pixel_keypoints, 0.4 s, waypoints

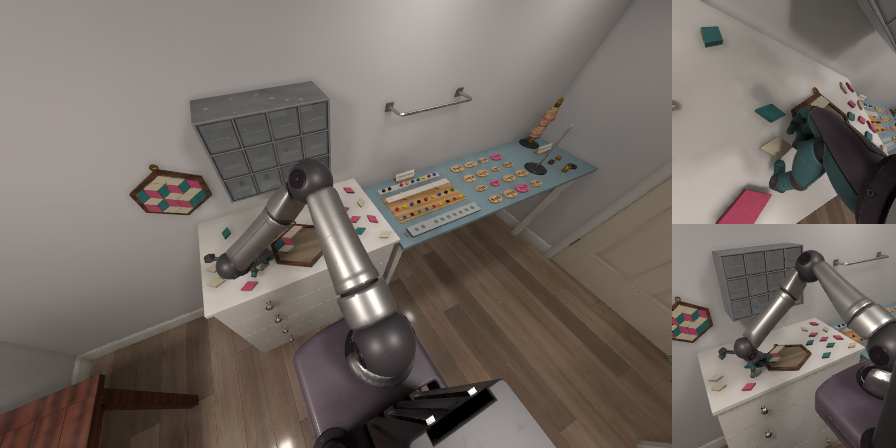R -291 160 867, 0 63 78, 19 -76 62, 28, tips 16 17 107, 16 77 108, 6 44 74, -10 40 66, -21 39 59. Base. Camera 795, 0 -63 -78

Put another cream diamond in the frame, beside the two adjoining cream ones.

R417537518424568520428556512t500505500i500494500m500500500r500500500l500500500 B500500500
